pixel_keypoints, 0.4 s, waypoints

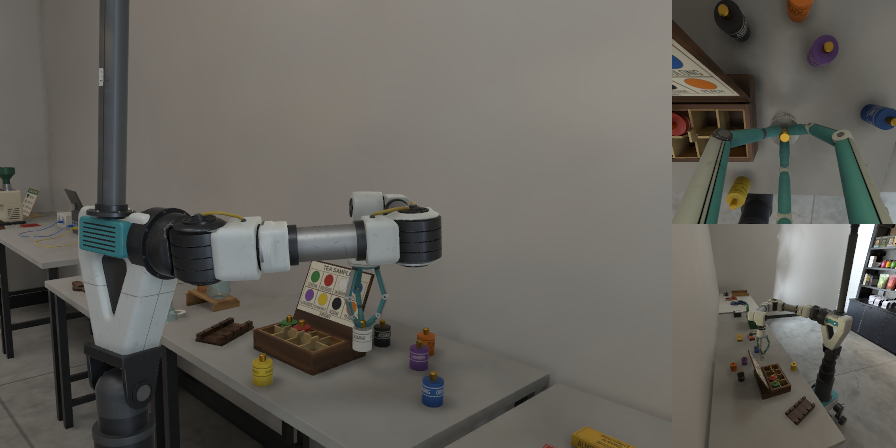R 68 247 1450, -1 99 16, 24 15 -96, 11, tips 0 -10 199, 10 6 199, -11 8 199. Base. Camera 610, 1 -99 -16

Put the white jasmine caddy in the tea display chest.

R480544570479607565481610574t500516494i480489491m520488491 B500500500
